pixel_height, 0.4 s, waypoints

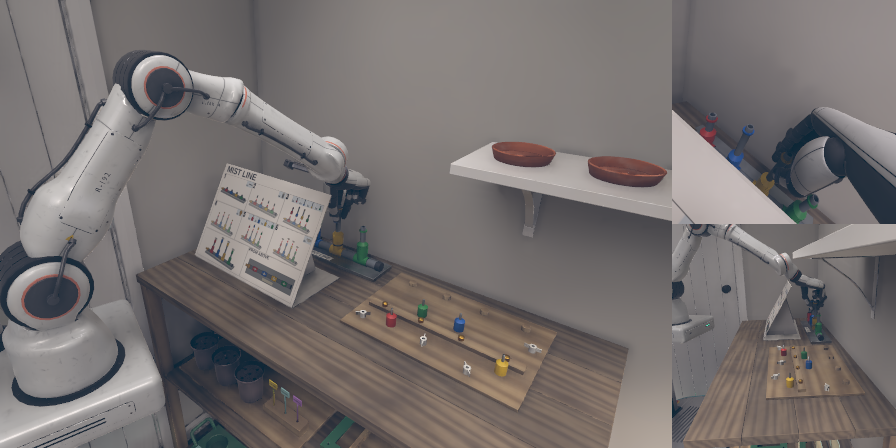R 16 486 1144, -2 97 25, 43 -22 88, 5, tips 21 51 176, 34 78 178, 8 76 177, -14 62 79, -31 59 72. Base. Camera 639, 1 41 91, 100 -2 0

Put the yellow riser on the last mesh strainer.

R338212153500497499504t500498500i500503500m500503500r500500500l501500500 B500500500
